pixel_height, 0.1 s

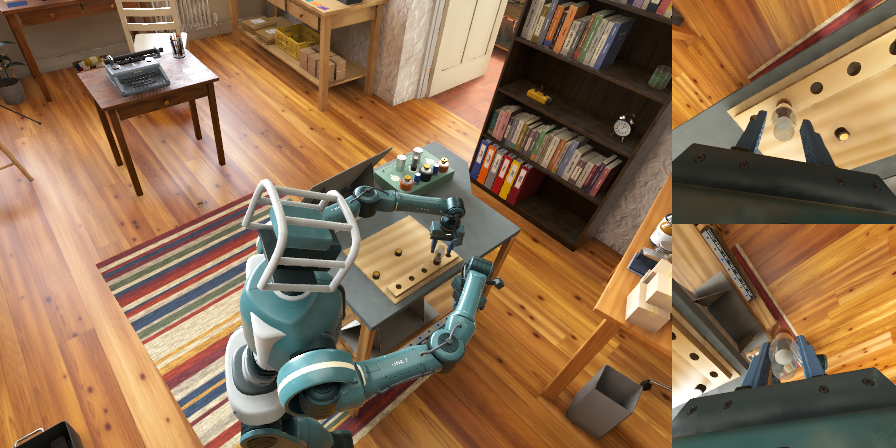R 454 1153 796, -1 100 0, 35 1 -94, 36. L 446 1182 1079, 0 100 1, -100 0 8, 47. Base. Camera 1282, 4 70 71, 100 -5 0

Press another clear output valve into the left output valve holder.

R459310128500500500493 L439253080500500500500 B500500500
